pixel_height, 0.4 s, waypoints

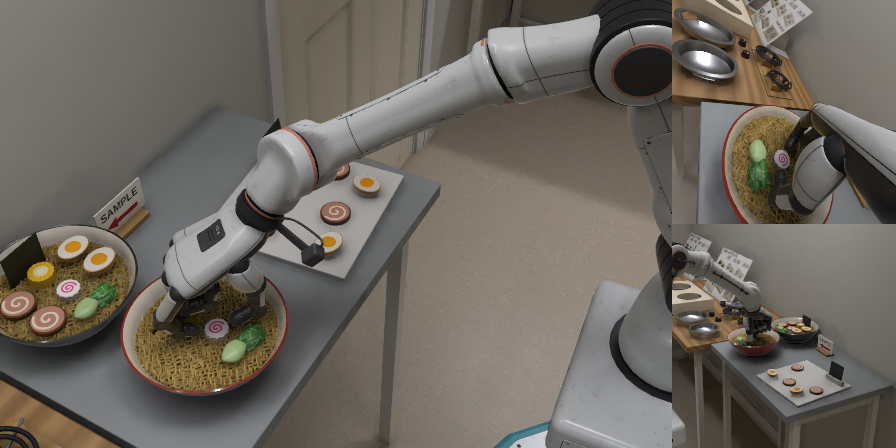R -177 897 713, -2 100 0, -95 -2 -32, 22, tips 24 36 155, 24 97 157, 9 62 99, -14 58 88, -31 57 79. Camera 955, -1 70 72, 100 1 0

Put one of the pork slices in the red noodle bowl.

R216317076500499500510t499494503i499507503m500500506r500499506l501500504
